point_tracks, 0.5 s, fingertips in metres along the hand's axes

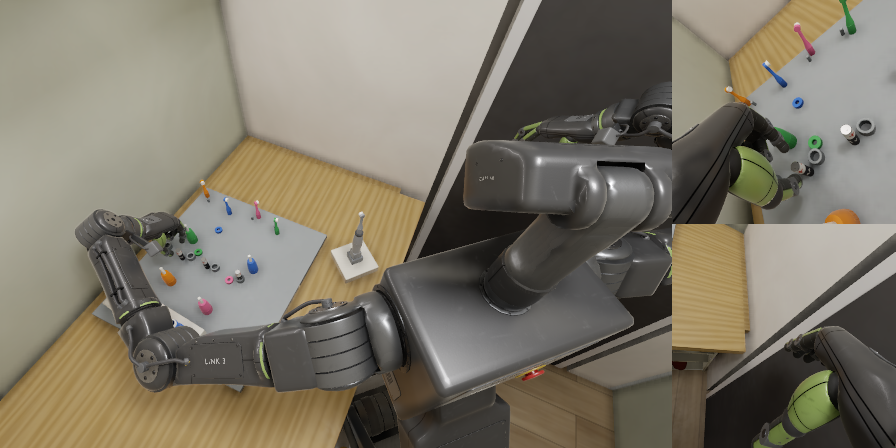R 435 -132 735, -5 58 81, -57 -68 45, 96, tips 15 -12 123, 21 106 124, 4 106 125, -13 107 122, -28 104 102. L -417 57 879, -5 59 81, -41 73 -55, 16, tips 15 -25 124, 15 -69 125, 6 -43 74, -10 -40 66, -22 -39 60. Base. Camera 848, 5 -58 -81
0: (568.4, 116.1, 0.637)
1: (558.2, 178.9, 0.708)
2: (513.2, 146.8, 0.761)
3 thumb: (0.015, -0.012, 0.123)
4 index: (0.021, 0.106, 0.124)
5 middle: (0.004, 0.106, 0.125)
6 ring: (-0.013, 0.107, 0.122)
7 little: (-0.028, 0.104, 0.102)
10: (157.3, 216.9, 0.782)
11: (170.1, 250.0, 0.869)
12: (179.3, 239.5, 0.889)
13 thumb: (0.015, -0.025, 0.124)
14 index: (0.015, -0.069, 0.125)
15 middle: (0.006, -0.043, 0.074)
16 ring: (-0.010, -0.040, 0.066)
17 little: (-0.022, -0.039, 0.060)
base: (0.000, 0.000, 0.000)

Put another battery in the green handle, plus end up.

0: (568.5, 116.1, 0.637)
1: (558.2, 178.9, 0.708)
2: (513.3, 146.8, 0.761)
10: (159.7, 222.1, 0.796)
11: (173.6, 252.9, 0.886)
12: (180.3, 245.1, 0.900)
13 thumb: (0.015, -0.031, 0.124)
14 index: (0.015, -0.059, 0.126)
15 middle: (0.006, -0.044, 0.074)
17 little: (-0.021, -0.039, 0.059)
